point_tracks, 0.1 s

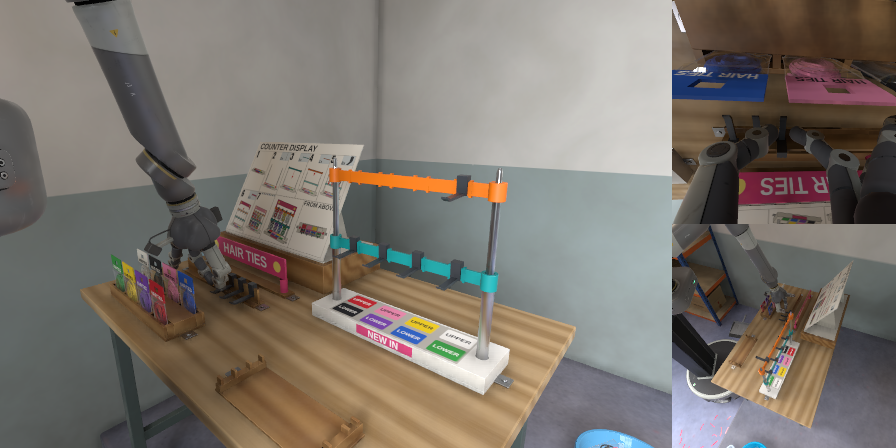R -274 123 845, 16 86 49, -74 -22 63, 15, tips 0 -20 176, 30 125 157, 0 18 178, -30 123 158. Base. Camera 375, -1 -97 -25
0: (194.6, 232.5, 0.786)
1: (217.3, 280.1, 0.834)
2: (209.0, 275.3, 0.856)
3: (0.000, -0.020, 0.176)
4: (0.030, 0.125, 0.157)
5: (0.000, 0.018, 0.178)
6: (-0.030, 0.123, 0.158)
base: (0.000, 0.000, 0.000)

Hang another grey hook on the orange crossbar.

0: (195.5, 240.5, 0.790)
1: (217.9, 287.3, 0.838)
2: (209.7, 282.3, 0.860)
6: (-0.030, 0.125, 0.157)
